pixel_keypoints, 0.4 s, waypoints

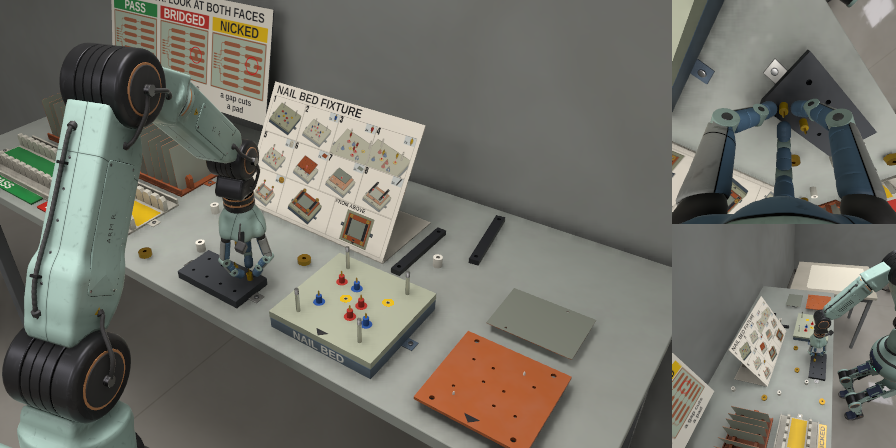R -176 88 1315, 4 83 56, -91 -20 35, 20, tips 0 -18 146, 16 9 147, -15 9 146. Base. Camera 853, -4 -83 -56

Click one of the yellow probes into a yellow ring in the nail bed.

R406497506423575504403566506t500500501i500500500m500500500
